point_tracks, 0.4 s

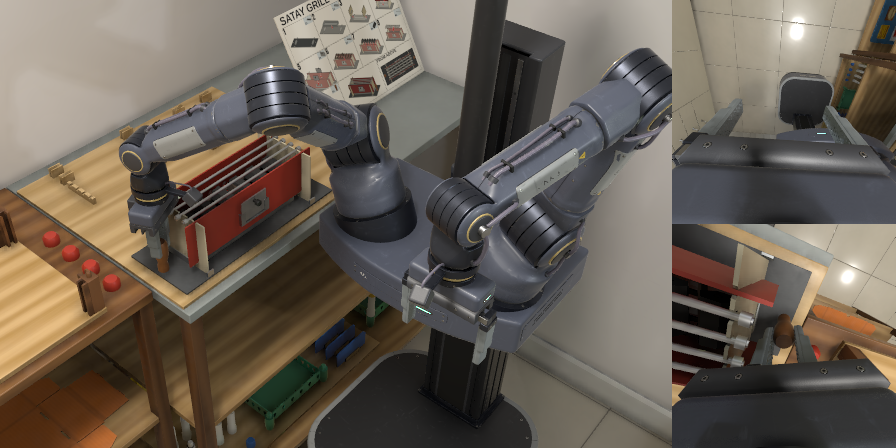R -337 42 1642, -1 77 64, -27 62 -74, 26. L 153 155 1220, -2 76 65, -77 -42 48, 110. Base. Camera 1178, 2 -76 -64
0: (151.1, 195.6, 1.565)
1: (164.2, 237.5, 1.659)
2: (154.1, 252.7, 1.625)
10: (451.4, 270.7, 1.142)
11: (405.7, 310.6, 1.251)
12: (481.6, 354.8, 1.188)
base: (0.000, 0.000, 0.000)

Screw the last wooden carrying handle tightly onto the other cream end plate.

0: (150.9, 196.1, 1.565)
1: (165.2, 235.3, 1.665)
2: (151.8, 255.6, 1.619)
10: (451.2, 270.6, 1.142)
11: (405.6, 310.5, 1.251)
12: (481.5, 354.7, 1.188)
